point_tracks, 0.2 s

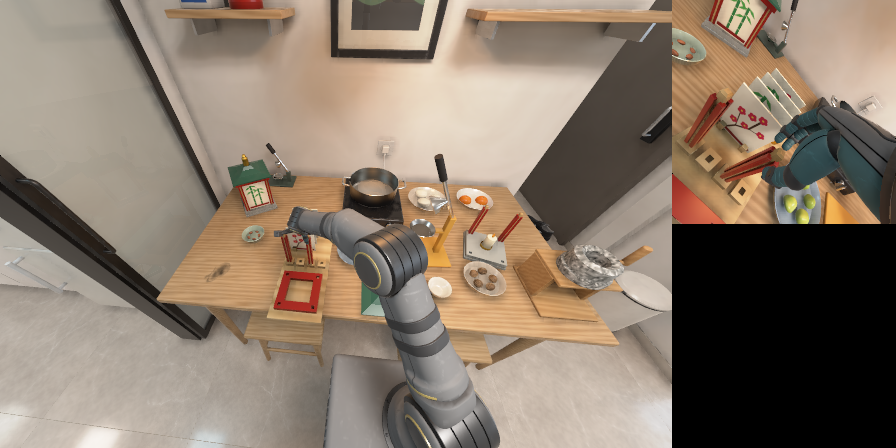R -101 46 799, 0 70 72, 2 -72 70, 32, tips 12 17 104, 20 62 106, 5 62 106. Base. Head 6 46. Camera 788, 0 -70 -72
0: (303.2, 211.1, 0.713)
1: (305.8, 241.5, 0.781)
2: (307.4, 230.5, 0.817)
3: (0.012, 0.017, 0.104)
4: (0.020, 0.062, 0.106)
5: (0.005, 0.062, 0.106)
base: (0.000, 0.000, 0.000)
head: (0.099, 0.800)

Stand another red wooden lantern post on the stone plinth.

0: (303.8, 215.6, 0.727)
1: (306.3, 245.0, 0.795)
2: (307.9, 234.0, 0.831)
4: (0.020, 0.062, 0.105)
